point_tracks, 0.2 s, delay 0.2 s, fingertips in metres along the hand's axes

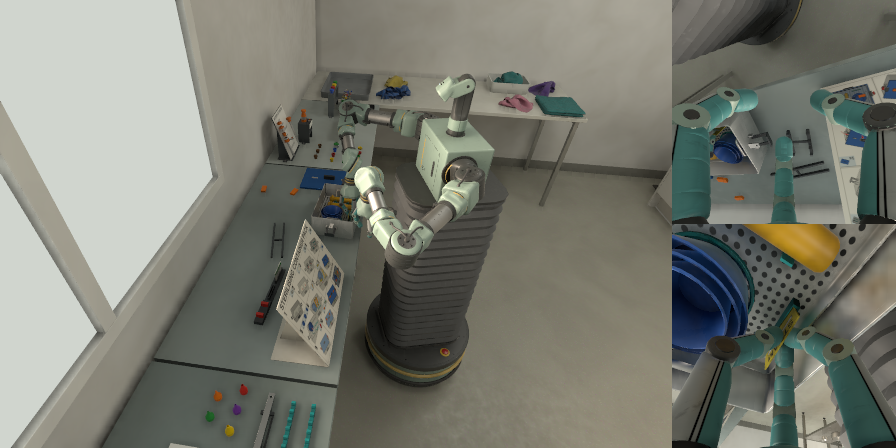R 65 -52 1770, -2 85 53, 98 12 -16, 0, tips 0 -9 147, 6 4 147, -7 4 146. L 123 13 1434, 6 67 74, 2 74 -68, 54, tips 0 35 146, 30 -17 147, -31 -18 147. Base. Camera 1143, 2 -78 -63
0: (350.3, 188.0, 1.706)
1: (347.1, 211.3, 1.771)
2: (351.5, 211.8, 1.768)
3 thumb: (0.000, -0.009, 0.147)
4 index: (0.006, 0.004, 0.147)
5 middle: (-0.007, 0.004, 0.146)
10: (368.2, 203.3, 1.346)
11: (369.0, 234.0, 1.409)
12: (367.5, 219.2, 1.459)
13 thumb: (0.000, 0.035, 0.146)
14 index: (0.030, -0.017, 0.147)
15 middle: (-0.031, -0.018, 0.147)
base: (0.000, 0.000, 0.000)

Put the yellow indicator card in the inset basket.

0: (349.4, 191.6, 1.691)
1: (346.9, 213.0, 1.769)
2: (351.2, 213.5, 1.766)
3 thumb: (0.000, -0.004, 0.144)
4 index: (0.000, 0.000, 0.143)
5 middle: (-0.002, 0.001, 0.143)
10: (368.1, 203.5, 1.345)
11: (368.9, 234.2, 1.408)
12: (367.3, 219.3, 1.458)
